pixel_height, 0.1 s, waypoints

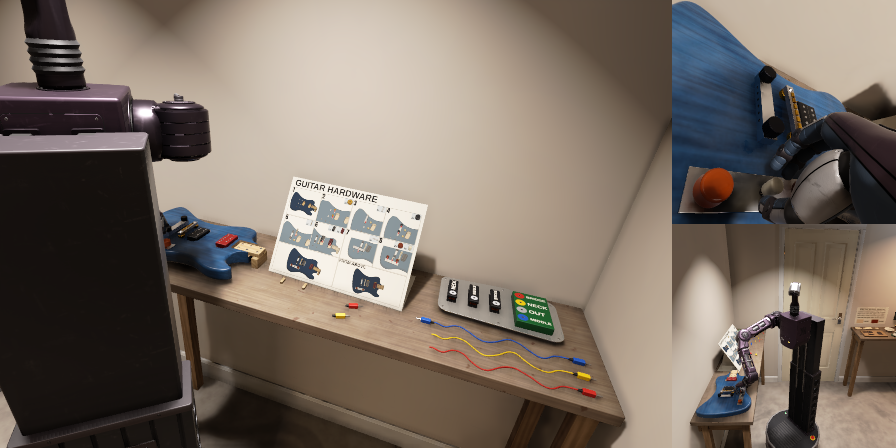R -523 574 1023, 0 100 0, 76 0 64, 22, tips 13 22 104, 20 57 105, 5 57 105, -8 34 56, -18 33 50. Base. Camera 657, 3 44 90, 100 -7 0

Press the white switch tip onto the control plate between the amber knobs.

R152234080501501500500t500500500i500500500m500500500r500500500l500500499 B500500500
